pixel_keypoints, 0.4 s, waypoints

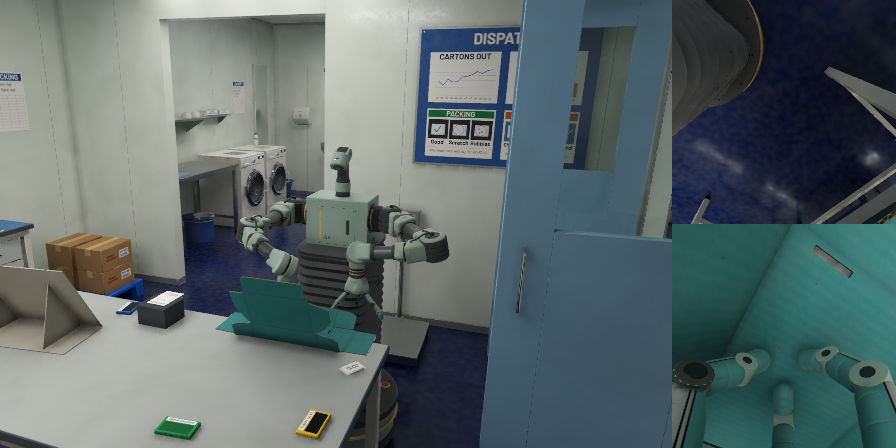R -172 366 1712, -2 97 26, 28 -24 93, 26, tips 0 -22 146, 18 10 146, -18 10 146. L 77 336 1873, -1 97 26, 79 16 -59, 142, tips 0 109 127, 95 -55 129, -93 -54 131. Base. Camera 1619, 1 -97 -26

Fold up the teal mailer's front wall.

R449613502448664506451657500t500499501i501500501m499501501 L519579486536633487500616486t500500500i500500500m492498494 B500500500
